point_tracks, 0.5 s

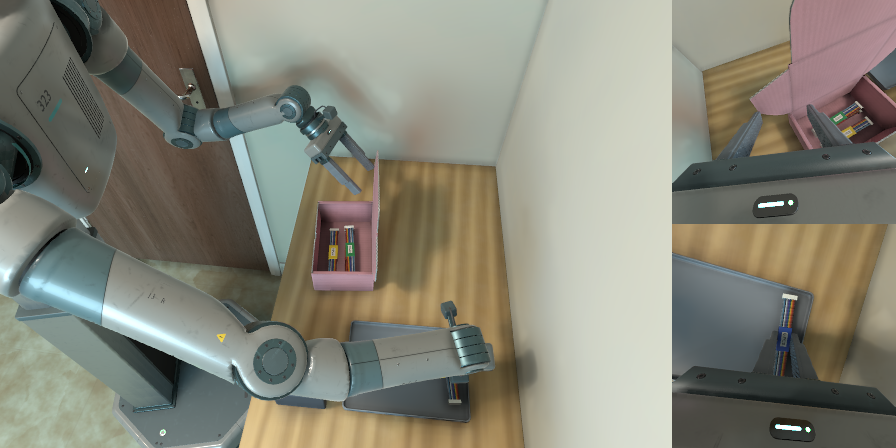R 253 313 995, 14 39 91, 99 -6 -13, 23. L 69 -123 1188, 67 65 36, -40 72 -56, 84. Base. Camera 1794, -5 -62 -78
0: (455.1, 358.3, 0.886)
1: (439.5, 365.1, 0.998)
2: (459.6, 364.7, 0.992)
10: (330.6, 143.8, 1.145)
11: (353.6, 189.8, 1.159)
12: (368.3, 163.7, 1.218)
base: (0.000, 0.000, 0.000)

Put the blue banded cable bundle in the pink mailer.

0: (441.8, 332.1, 0.825)
1: (427.1, 342.2, 0.937)
2: (446.2, 341.8, 0.932)
10: (330.5, 143.7, 1.145)
11: (353.6, 189.8, 1.159)
12: (368.2, 163.6, 1.217)
